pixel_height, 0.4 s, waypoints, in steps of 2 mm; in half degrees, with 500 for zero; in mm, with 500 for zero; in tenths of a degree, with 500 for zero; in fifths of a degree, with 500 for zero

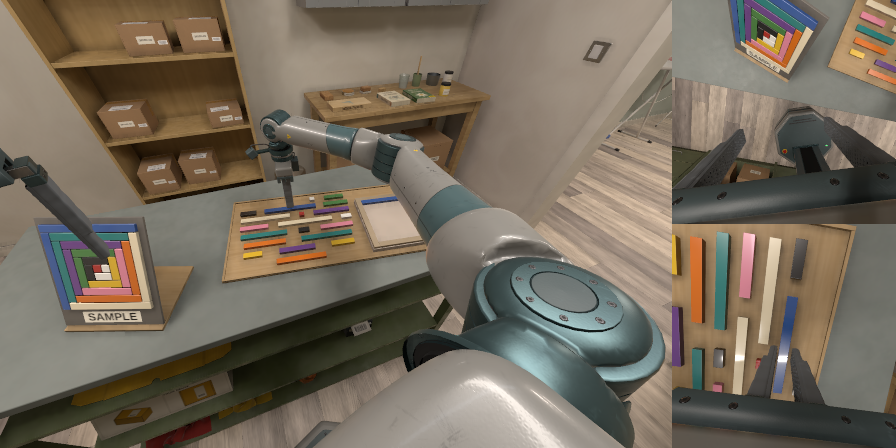R -158 535 667, 0 100 0, -20 0 98, 23. L -375 258 175, 0 100 0, 77 0 64, 128. Base. Head -40 44. Camera 1441, 0 70 72, 100 0 0

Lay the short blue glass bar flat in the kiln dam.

R289205443500500501500 L030274592500500500500 B500500500
